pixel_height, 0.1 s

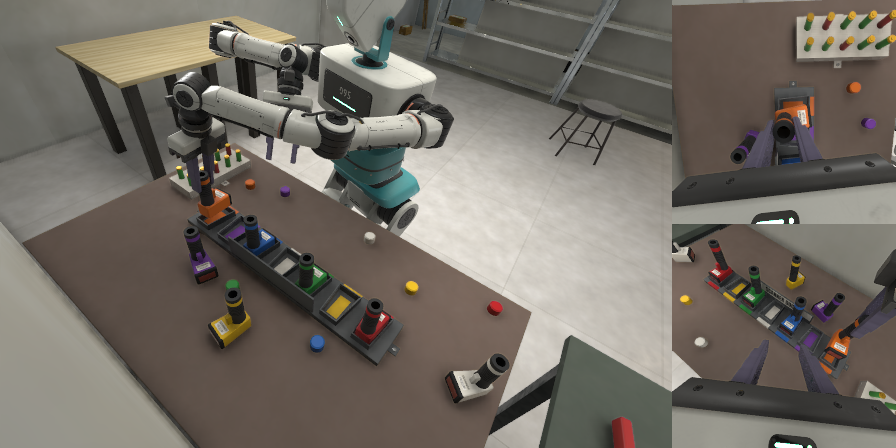R -102 520 773, -7 80 -60, -99 0 12, 56. L -300 566 695, -12 99 8, 50 0 87, 33. Base. Camera 747, 7 70 71, 100 -9 0

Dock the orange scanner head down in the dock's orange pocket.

R280156227500500500500 L200182166500512501467 B500500500
